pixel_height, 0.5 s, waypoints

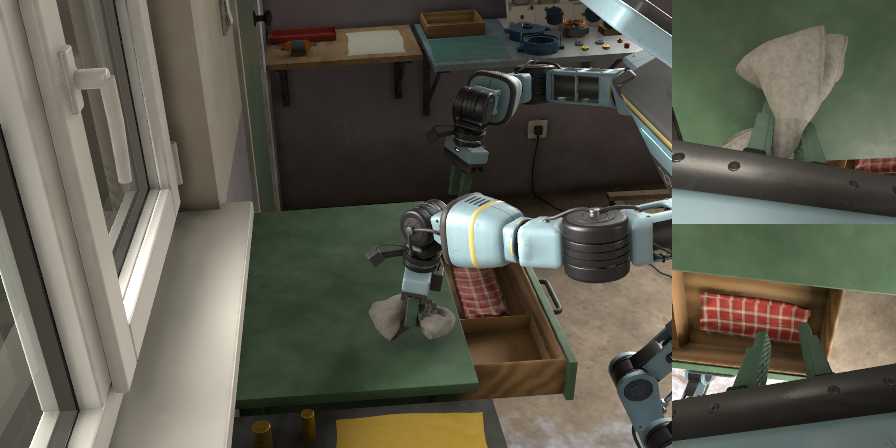R 230 845 1634, -16 98 -6, -37 0 93, 31. L 92 900 1246, -13 99 5, 20 -2 98, 19. Base. Camera 1058, -3 49 87, 100 6 0

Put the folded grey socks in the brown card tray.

R457192213 L412314162500500499497 B500500500
